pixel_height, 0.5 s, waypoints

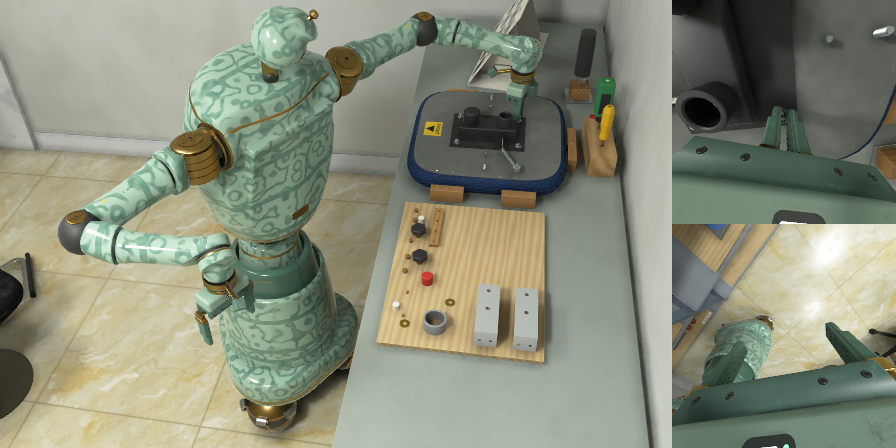R -309 1257 1120, -1 100 1, -69 0 -73, 110. L 456 1283 1907, 0 100 1, 52 -1 85, 9. Base. Camera 1367, -4 66 75, 100 6 0

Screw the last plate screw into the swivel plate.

R229322110 L517114083499457500491 B500500500
